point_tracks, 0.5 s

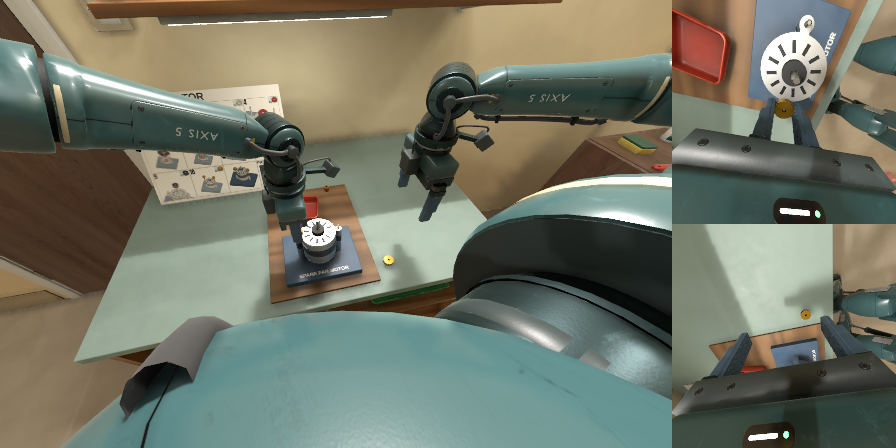R 167 -56 484, 1 64 77, 22 75 -63, 97. L -85 14 482, 0 64 77, 23 75 -62, 25. Base. Head -29 50. Camera 506, 0 -64 -76
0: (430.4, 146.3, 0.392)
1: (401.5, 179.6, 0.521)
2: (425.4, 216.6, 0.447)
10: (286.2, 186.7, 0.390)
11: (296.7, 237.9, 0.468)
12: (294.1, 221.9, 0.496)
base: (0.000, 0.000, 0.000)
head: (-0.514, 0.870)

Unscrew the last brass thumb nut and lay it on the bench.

0: (430.6, 146.4, 0.392)
1: (401.7, 179.7, 0.520)
2: (425.6, 216.7, 0.447)
10: (286.0, 185.7, 0.389)
11: (285.5, 238.0, 0.465)
12: (305.0, 220.5, 0.496)
head: (-0.513, 0.869)
